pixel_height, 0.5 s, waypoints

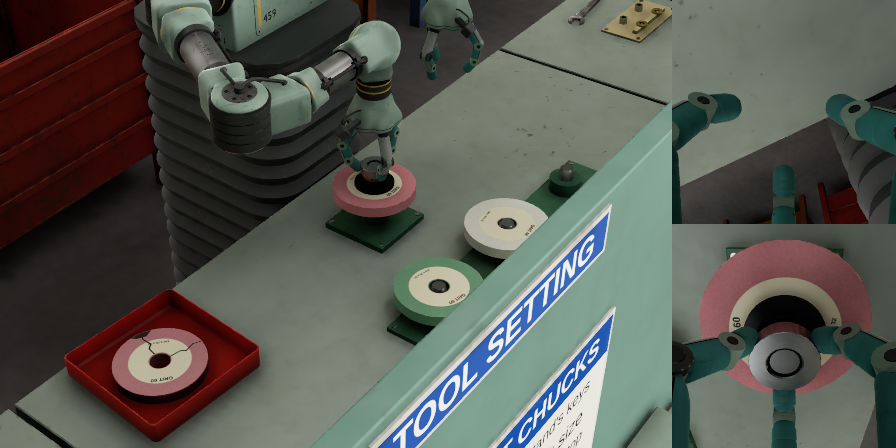R 39 1096 1595, 0 100 0, -37 0 93, 41, tips 0 -28 146, 25 15 146, -25 15 146. L 180 1033 1840, 0 100 0, -63 0 -78, 67, tips 0 41 146, 36 -21 146, -36 -21 146. Base. Camera 1226, -2 61 79, 100 3 0

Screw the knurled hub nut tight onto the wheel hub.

R373163131500615500485t500531484i464479476m535478476 L444063192500500500501t500500500i501499500m500500500 B500500500
